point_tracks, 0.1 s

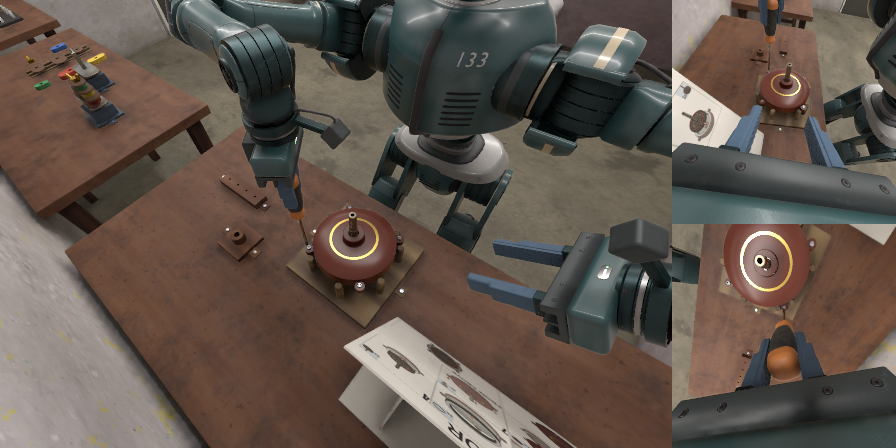R -71 -51 498, 6 57 82, -7 82 -56, 29. L 190 50 373, -59 -12 80, 69 -59 42, 54. Base. Camera 623, -8 -57 -82
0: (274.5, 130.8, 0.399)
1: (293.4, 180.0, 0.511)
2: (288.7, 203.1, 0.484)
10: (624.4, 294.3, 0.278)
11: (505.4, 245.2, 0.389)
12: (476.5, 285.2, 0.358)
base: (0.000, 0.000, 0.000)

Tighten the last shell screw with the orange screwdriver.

0: (274.5, 131.4, 0.400)
1: (289.0, 188.0, 0.503)
2: (293.7, 196.3, 0.492)
10: (624.6, 294.8, 0.278)
11: (505.7, 245.5, 0.389)
12: (476.7, 285.6, 0.358)
